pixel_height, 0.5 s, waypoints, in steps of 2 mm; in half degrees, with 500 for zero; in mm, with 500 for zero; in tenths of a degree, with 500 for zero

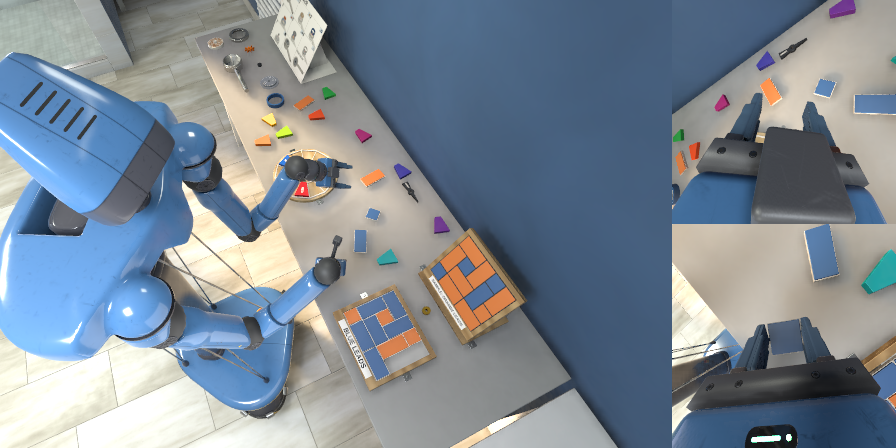R -36 1269 602, 5 85 52, 99 1 -11, 46. L 15 1165 889, 72 62 30, -8 50 -86, 59. Base. Camera 2178, -2 86 51, 100 2 0

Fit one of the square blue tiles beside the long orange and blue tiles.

R364310454499569500489 L346176507 B500500500
